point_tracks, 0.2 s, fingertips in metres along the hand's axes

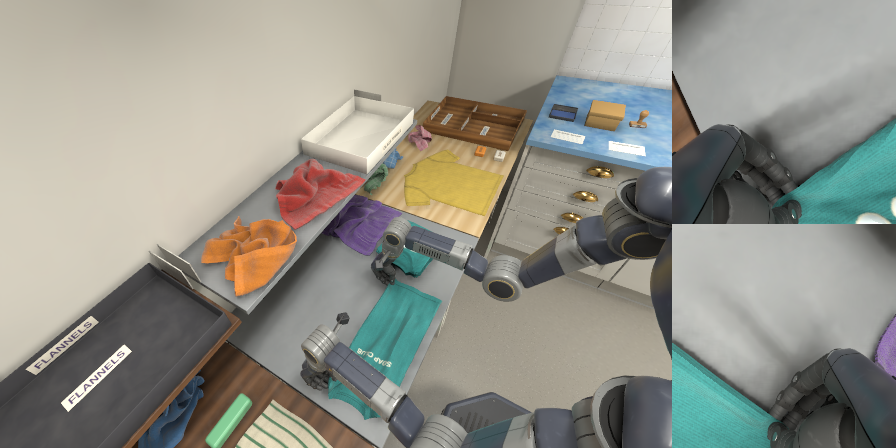R 186 196 1121, 46 77 43, -70 3 71, 0, tips 16 43 122, 21 58 125, 4 57 125, -12 53 122, -28 55 109. L -11 426 919, 46 78 43, 71 -3 -71, 1, tips 16 -41 123, 21 -57 125, 4 -57 125, -13 -52 122, -27 -54 109. Base. Camera 978, -8 -70 -71
0: (375.3, 254.9, 1.070)
1: (392.3, 281.1, 1.114)
2: (387.5, 280.5, 1.129)
3 thumb: (0.016, 0.043, 0.122)
4 index: (0.021, 0.058, 0.125)
5 middle: (0.004, 0.057, 0.125)
6 ring: (-0.012, 0.053, 0.122)
7 little: (-0.028, 0.055, 0.109)
10: (309.9, 349.7, 0.868)
11: (333.8, 377.3, 0.912)
12: (328.6, 375.0, 0.926)
13 thumb: (0.016, -0.041, 0.123)
14 index: (0.021, -0.057, 0.125)
15 middle: (0.004, -0.057, 0.125)
16 ring: (-0.013, -0.052, 0.122)
17 little: (-0.027, -0.054, 0.109)
base: (0.000, 0.000, 0.000)

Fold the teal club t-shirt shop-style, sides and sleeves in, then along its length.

0: (375.1, 255.0, 1.071)
1: (392.1, 281.2, 1.116)
2: (387.3, 280.6, 1.130)
3 thumb: (0.016, 0.046, 0.121)
4 index: (0.021, 0.054, 0.123)
5 middle: (0.004, 0.056, 0.124)
6 ring: (-0.012, 0.054, 0.122)
7 little: (-0.028, 0.057, 0.109)
10: (309.6, 349.8, 0.869)
11: (333.8, 377.5, 0.913)
12: (328.1, 375.0, 0.929)
13 thumb: (0.015, -0.036, 0.124)
14 index: (0.021, -0.058, 0.124)
15 middle: (0.004, -0.059, 0.125)
16 ring: (-0.013, -0.059, 0.122)
17 little: (-0.027, -0.060, 0.109)
